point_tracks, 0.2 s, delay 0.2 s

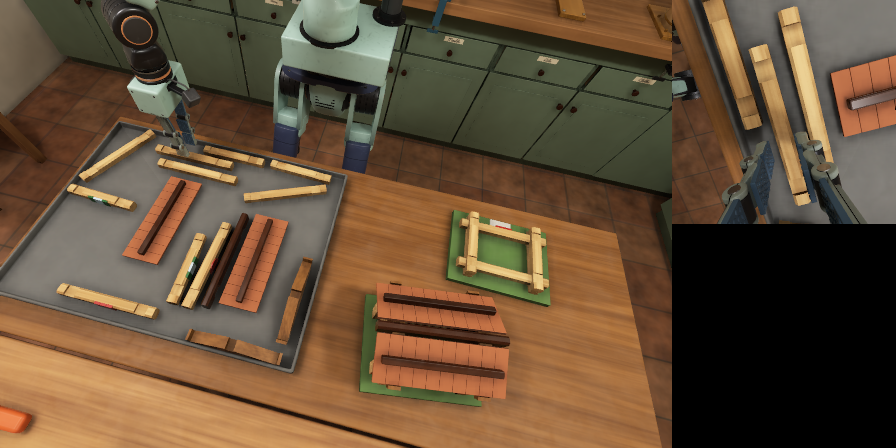R -350 -189 776, -8 49 87, -24 84 -49, 26. Base. Camera 671, 8 -49 -87
0: (165.4, 99.9, 0.672)
1: (188.6, 134.7, 0.788)
2: (179.4, 148.9, 0.765)
base: (0.000, 0.000, 0.000)

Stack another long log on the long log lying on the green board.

0: (167.4, 105.9, 0.686)
1: (189.9, 139.6, 0.801)
2: (181.0, 153.7, 0.778)
